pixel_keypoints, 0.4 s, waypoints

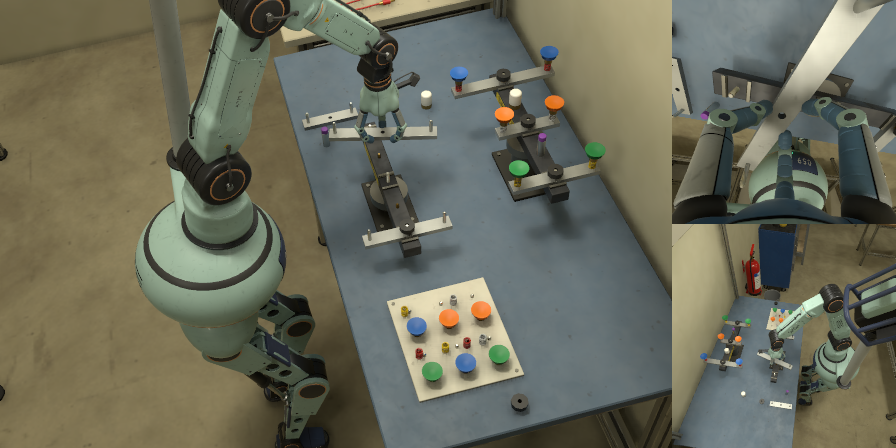R 106 -211 1996, 10 63 77, -5 78 -62, 40, tips 0 -23 148, 25 17 147, -25 17 147. Base. Camera 1597, -9 -62 -78

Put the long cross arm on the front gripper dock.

R530281528531329525536347529t500526487i491480493m508482494 B500500500
